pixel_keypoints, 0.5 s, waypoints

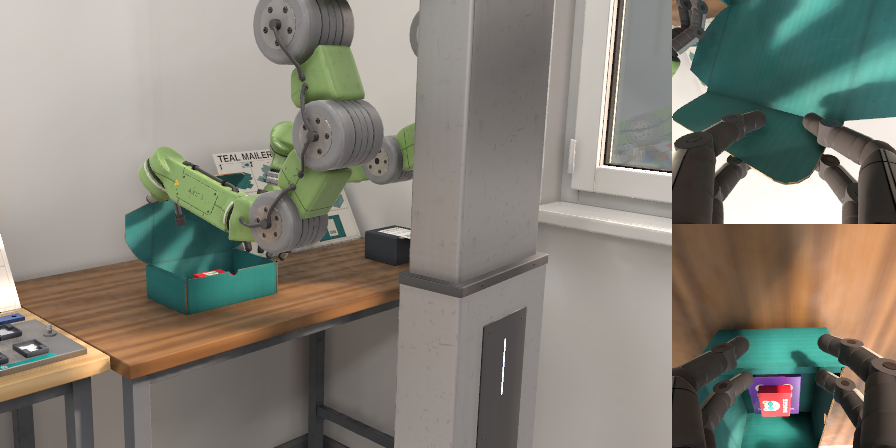R -161 60 1802, -20 98 3, 68 16 -71, 60, tips 18 -38 147, 18 38 147, -18 37 147, -18 -38 146. L -340 -79 1670, -13 5 99, -97 21 -14, 31, tips 18 24 146, 18 -24 147, -18 -24 147, -18 24 147. Base. Camera 1324, 2 -98 -21

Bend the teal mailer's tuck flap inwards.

R441447497424521493438527503t500512500i500489500m500491500r500514500 L319366517323431502347410506t499502500i500500500m500500500r500500500 B500500500
